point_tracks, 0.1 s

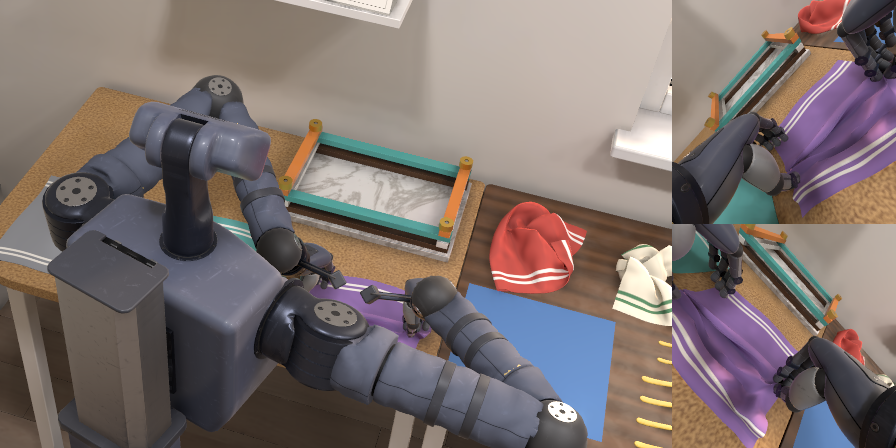R 133 180 1768, -7 71 70, 6 -70 71, 0, tips 14 33 123, 22 46 124, 3 44 124, -13 47 121, -27 49 109. L -43 125 1800, -8 71 70, -49 59 -64, 51, tips 15 -14 124, 21 -79 125, 4 -80 125, -12 -80 122, -27 -81 109. Base. Camera 2144, 8 -72 -69
0: (418.4, 279.1, 1.683)
1: (409.5, 328.2, 1.761)
2: (409.6, 319.5, 1.775)
3: (0.014, 0.033, 0.123)
4: (0.022, 0.046, 0.124)
5: (0.003, 0.044, 0.124)
6: (-0.013, 0.047, 0.121)
7: (-0.027, 0.049, 0.109)
10: (315.7, 246.5, 1.716)
11: (301.5, 304.5, 1.778)
12: (321.3, 279.9, 1.823)
13: (0.015, -0.014, 0.124)
14: (0.021, -0.079, 0.125)
15: (0.004, -0.080, 0.125)
16: (-0.012, -0.080, 0.122)
17: (-0.027, -0.081, 0.109)
base: (0.000, 0.000, 0.000)

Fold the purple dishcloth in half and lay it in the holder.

0: (418.4, 279.2, 1.684)
1: (409.5, 328.3, 1.761)
2: (409.6, 319.6, 1.775)
3: (0.018, 0.056, 0.114)
4: (0.019, 0.032, 0.117)
5: (0.005, 0.039, 0.121)
10: (316.6, 244.1, 1.719)
11: (302.4, 302.2, 1.781)
12: (322.1, 277.7, 1.826)
13: (0.015, -0.015, 0.125)
14: (0.021, -0.080, 0.125)
17: (-0.027, -0.082, 0.109)
